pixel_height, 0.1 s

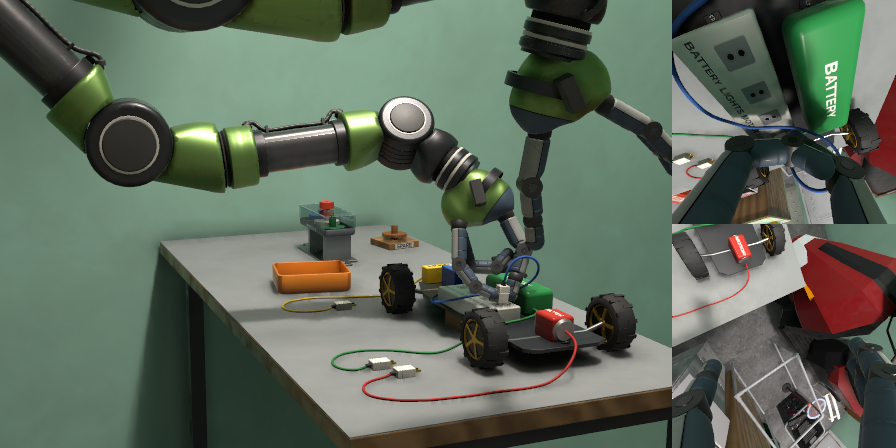R 250 141 864, 44 89 12, 89 -45 3, 126, tips 0 -75 146, 12 74 147, -12 74 147. L 201 295 1122, 21 89 -40, 97 -23 0, 0, tips 0 11 148, 12 22 98, -12 -12 145. Camera 359, 0 19 98, 100 0 0

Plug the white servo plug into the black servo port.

R605199218500500500500 L497292060507499485500t500492497i500499500m500516494
